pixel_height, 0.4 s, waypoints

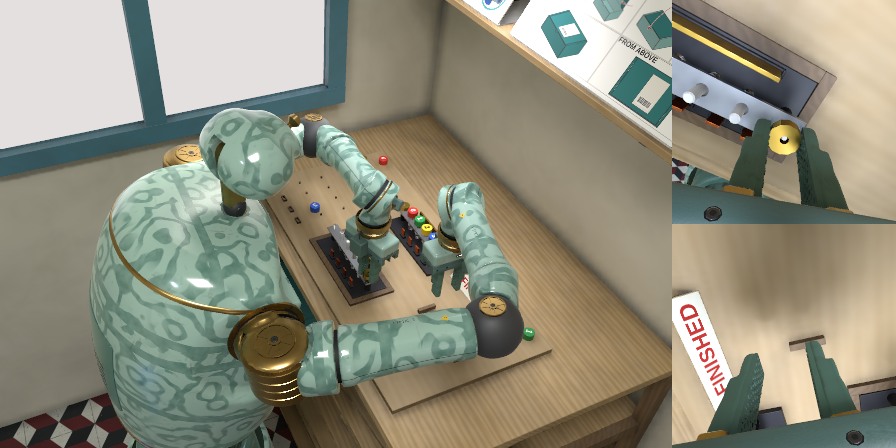R 244 983 951, 0 100 -1, -91 0 -41, 35. L 93 1010 1013, -1 100 0, 64 1 -77, 22. Base. Camera 1080, 2 65 76, 100 -2 0

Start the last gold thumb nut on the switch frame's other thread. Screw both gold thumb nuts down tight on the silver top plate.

R445285097 L368272068500500500515 B500500500
